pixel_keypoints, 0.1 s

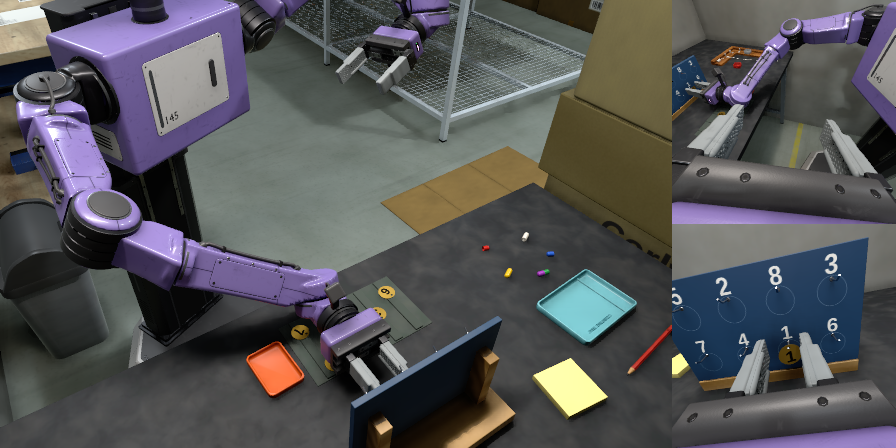R 82 228 716, 55 56 -62, -84 35 -42, 38. L 49 -267 958, -64 72 -28, -69 -36 63, 94. Camera 1554, 1 -76 -65

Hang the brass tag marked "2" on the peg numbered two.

R505636499567716513534746514 L564223500
